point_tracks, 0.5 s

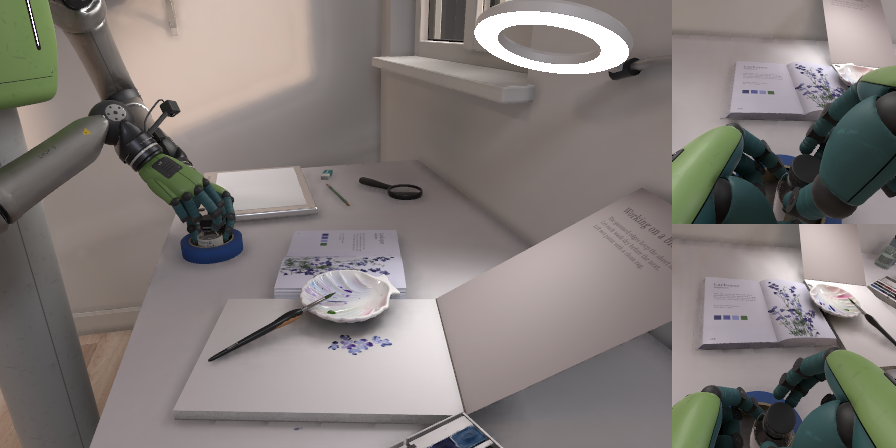R -233 -10 884, 24 76 61, 81 19 -55, 40, tips 15 20 124, 24 74 125, 7 74 125, -10 40 66, -22 39 60. L -230 22 910, 10 92 -39, -99 7 -8, 22, tips 16 -21 124, 16 -71 125, 7 -45 63, -10 -43 56, -22 -42 51. Camera 385, -3 -93 -37
0: (176.9, 162.0, 0.811)
1: (194.9, 214.6, 0.901)
2: (216.9, 220.7, 0.868)
3: (0.015, 0.020, 0.124)
4: (0.024, 0.074, 0.125)
5: (0.007, 0.074, 0.125)
6: (-0.010, 0.040, 0.066)
7: (-0.022, 0.039, 0.060)
10: (210.8, 178.1, 0.957)
11: (199.3, 235.9, 0.908)
12: (222.1, 234.3, 0.912)
13: (0.016, -0.021, 0.124)
14: (0.016, -0.071, 0.125)
15: (0.007, -0.045, 0.063)
16: (-0.010, -0.043, 0.056)
17: (-0.022, -0.042, 0.051)

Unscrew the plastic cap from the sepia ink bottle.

0: (177.1, 161.9, 0.812)
1: (196.8, 215.0, 0.898)
2: (215.1, 220.1, 0.871)
3: (0.015, 0.025, 0.124)
4: (0.024, 0.068, 0.125)
5: (0.007, 0.067, 0.125)
7: (-0.021, 0.039, 0.060)
10: (210.9, 179.0, 0.957)
11: (203.4, 236.5, 0.910)
12: (218.2, 235.5, 0.912)
13: (0.018, -0.042, 0.119)
14: (0.018, -0.052, 0.120)
16: (-0.010, -0.042, 0.056)
17: (-0.021, -0.041, 0.051)
